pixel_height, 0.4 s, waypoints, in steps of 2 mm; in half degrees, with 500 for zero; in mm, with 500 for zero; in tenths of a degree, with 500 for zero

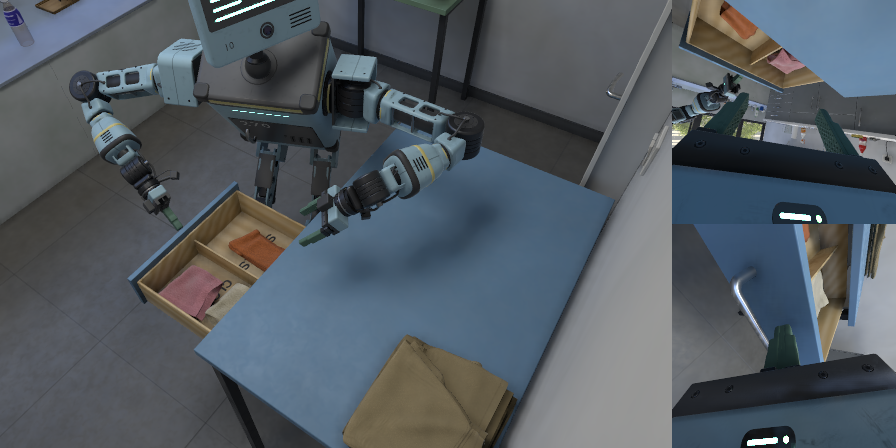R -510 1217 999, 59 53 -61, 38 -85 -37, 0. L -105 1026 834, -79 61 -2, 2 -1 -100, 90. Base. Camera 1962, -2 77 63, 100 3 0

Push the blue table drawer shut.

R179226372500500500501 L304225468 B500500500
